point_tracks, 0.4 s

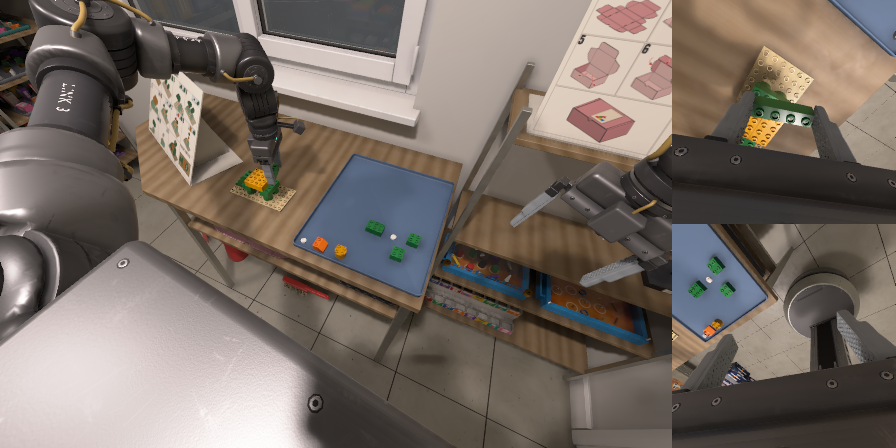R 325 35 402, -21 55 81, 64 71 -31, 110. L -172 -147 754, 0 61 79, -11 79 -61, 62. Camera 625, 0 -61 -79
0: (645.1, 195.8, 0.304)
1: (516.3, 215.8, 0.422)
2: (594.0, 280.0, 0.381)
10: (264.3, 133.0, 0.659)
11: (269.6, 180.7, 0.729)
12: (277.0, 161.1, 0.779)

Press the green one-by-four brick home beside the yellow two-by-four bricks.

0: (645.0, 195.7, 0.304)
1: (516.3, 215.9, 0.422)
2: (593.9, 279.9, 0.381)
10: (258.4, 138.3, 0.688)
11: (260.7, 181.7, 0.763)
12: (274.7, 166.1, 0.803)
